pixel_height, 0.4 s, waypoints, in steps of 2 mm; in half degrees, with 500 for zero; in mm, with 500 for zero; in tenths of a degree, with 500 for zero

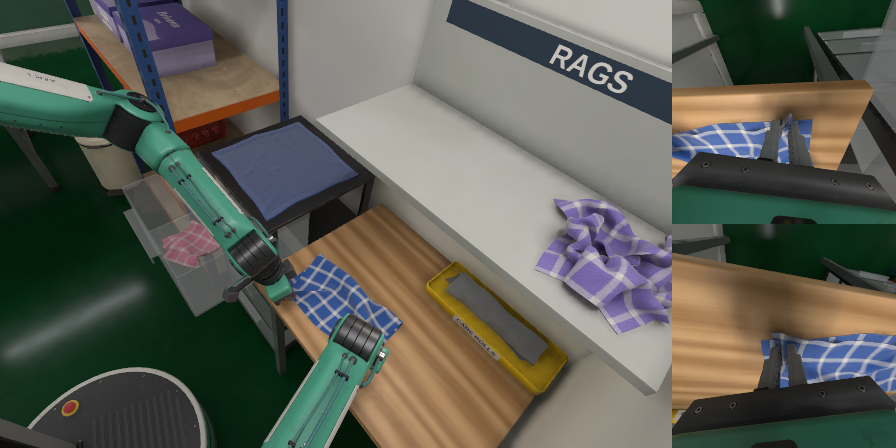R 121 752 283, 17 95 28, -86 0 50, 10. L -44 753 421, 31 94 15, -42 0 91, 12. Base. Camera 1575, 7 76 65, 100 -9 0

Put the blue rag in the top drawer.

R361351413501500500522 L286289412500500500520 B500500500
